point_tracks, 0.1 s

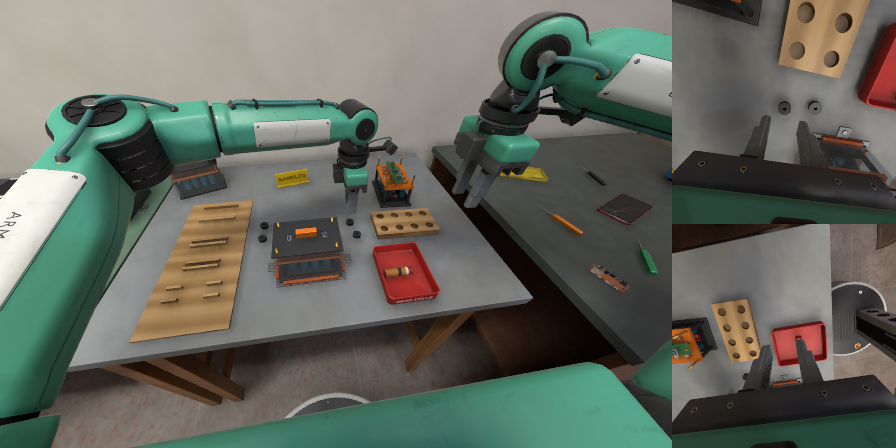R 239 -55 412, 0 71 70, 15 69 -70, 31. L 39 -54 592, 0 71 70, 15 70 -70, 34. Base. Head -8 45. Camera 456, 0 -71 -71
0: (498.0, 127.0, 0.328)
1: (457.5, 185.0, 0.430)
2: (473.0, 201.7, 0.394)
10: (352.0, 161.5, 0.507)
11: (351.7, 209.2, 0.573)
12: (347.7, 196.3, 0.611)
base: (0.000, 0.000, 0.000)
head: (-0.144, 0.779)

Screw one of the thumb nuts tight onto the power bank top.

0: (498.0, 126.9, 0.328)
1: (457.6, 185.0, 0.430)
2: (473.1, 201.7, 0.394)
10: (351.6, 173.0, 0.528)
11: (351.4, 217.7, 0.594)
12: (347.6, 204.6, 0.632)
head: (-0.142, 0.779)
